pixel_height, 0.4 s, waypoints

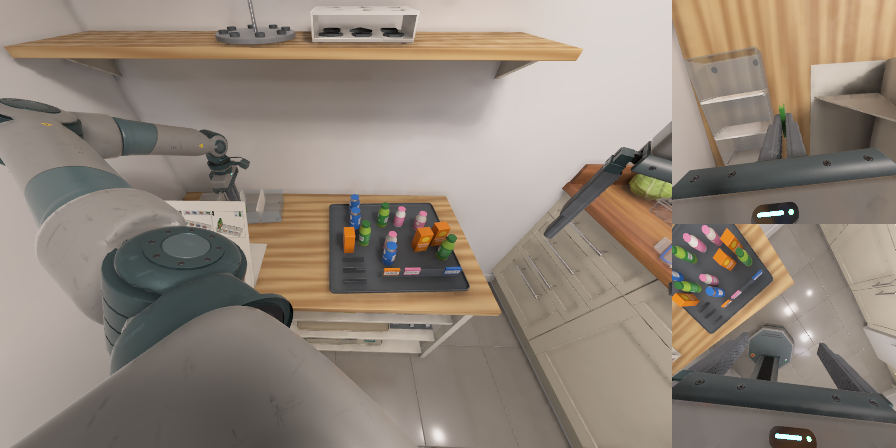R 389 261 183, 0 100 0, 71 0 -71, 128. L -375 587 634, 0 100 -1, 7 -1 -100, 8. Base. Head 45 47. Camera 717, 0 73 68, 100 0 0

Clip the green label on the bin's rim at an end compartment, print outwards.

R611254456500500500500 L198205117501499501492 B500500500 E499500
